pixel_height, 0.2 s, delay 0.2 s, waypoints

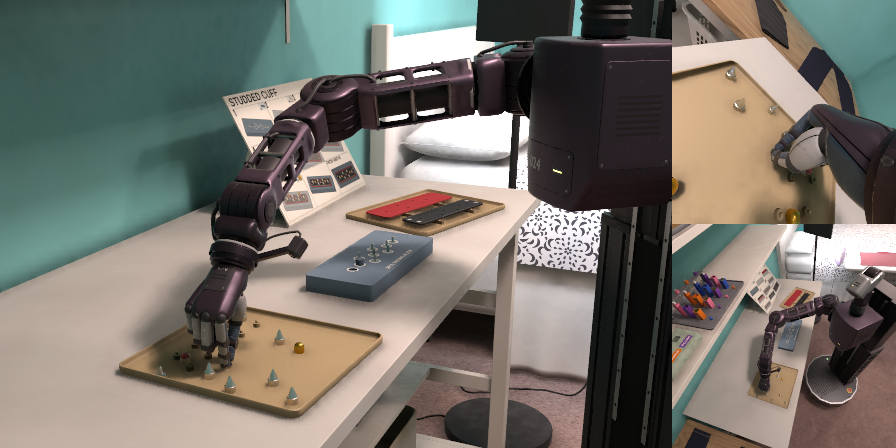R -143 456 972, 0 100 0, -37 0 -93, 0, tips 12 31 104, 14 45 106, 6 37 60, -8 34 53, -18 33 48. Base. Camera 475, 0 27 96, 100 0 0

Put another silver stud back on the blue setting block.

R225339042501500500500t500503499i500496498m500500500r500500500l500499501 B500500500
